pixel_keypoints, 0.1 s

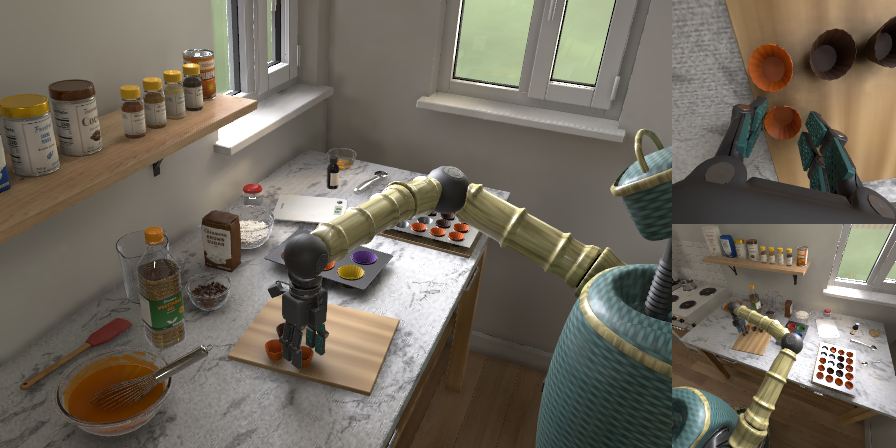R -67 264 1317, -4 88 48, 72 -30 62, 52. Base. Camera 913, 4 -88 -48

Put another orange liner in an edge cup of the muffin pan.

R468616500457694504478676496 B500500500
